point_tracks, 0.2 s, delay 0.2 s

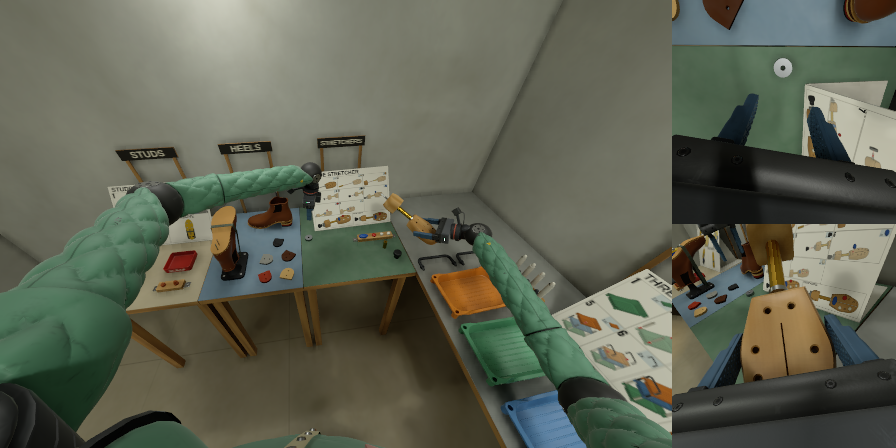R 353 12 943, -82 -13 56, 53 -57 63, 88. L -118 -51 1028, -9 71 70, 7 -70 71, 57. Base. Camera 823, 0 -75 -67
0: (450.5, 230.2, 0.876)
1: (415.1, 233.6, 0.909)
2: (422.5, 218.9, 0.977)
10: (309.5, 190.8, 0.944)
11: (310.6, 206.5, 1.056)
12: (308.1, 217.6, 1.001)
base: (0.000, 0.000, 0.000)

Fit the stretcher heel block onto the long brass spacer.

0: (450.4, 230.1, 0.875)
1: (415.4, 232.5, 0.911)
2: (422.1, 219.2, 0.973)
10: (303.1, 206.5, 1.011)
11: (306.2, 220.8, 1.120)
12: (304.7, 231.5, 1.063)
